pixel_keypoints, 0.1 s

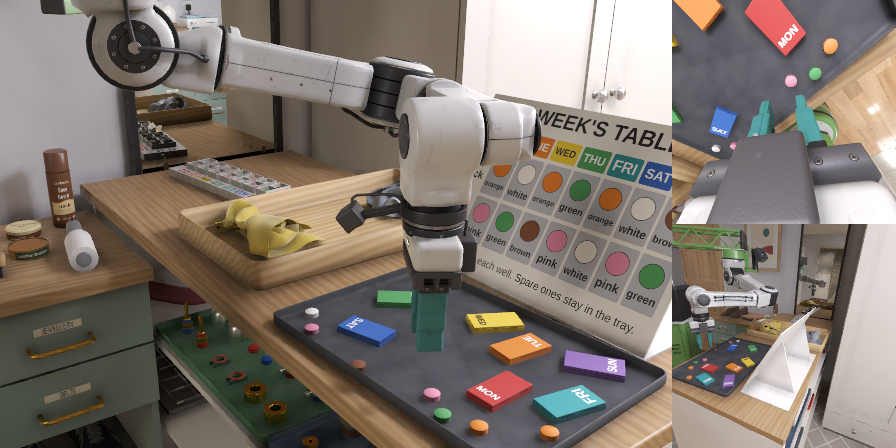R 101 120 782, 0 94 35, 3 35 -94, 30. Base. Camera 464, 0 -94 -34

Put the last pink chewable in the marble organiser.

R601558500592688499599723499 B500500500
